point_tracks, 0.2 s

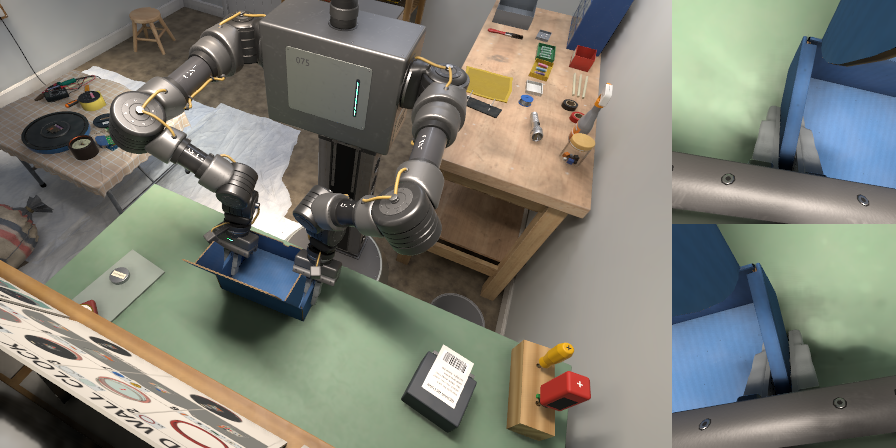R -285 121 1020, -24 85 47, -91 -37 20, 12. L -65 192 971, -20 89 42, -93 -31 21, 9. Base. Camera 922, 5 -61 -79
0: (235.4, 230.4, 0.964)
1: (235.2, 269.8, 1.017)
2: (225.3, 265.3, 1.023)
10: (318.3, 257.9, 0.921)
11: (304.7, 295.2, 0.974)
12: (315.1, 299.1, 0.968)
base: (0.000, 0.000, 0.000)

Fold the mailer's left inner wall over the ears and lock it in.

0: (237.9, 231.9, 0.979)
1: (234.6, 271.5, 1.026)
2: (225.6, 267.2, 1.031)
10: (317.2, 255.7, 0.922)
11: (304.6, 294.4, 0.972)
12: (314.4, 297.8, 0.966)
